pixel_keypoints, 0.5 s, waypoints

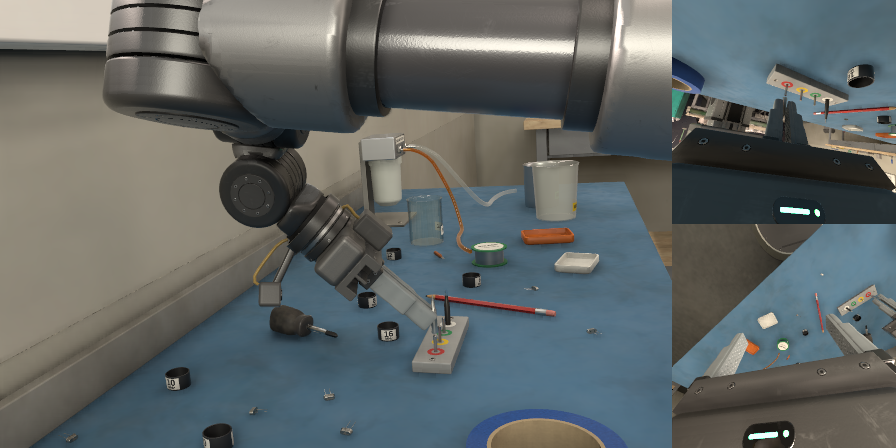R 330 -204 773, 9 97 21, -69 21 -69, 110. L 88 91 682, 77 64 9, 6 -21 97, 6. Camera 1145, -9 -97 -21

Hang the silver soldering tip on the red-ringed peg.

R780108500 L497532501584638499586647506
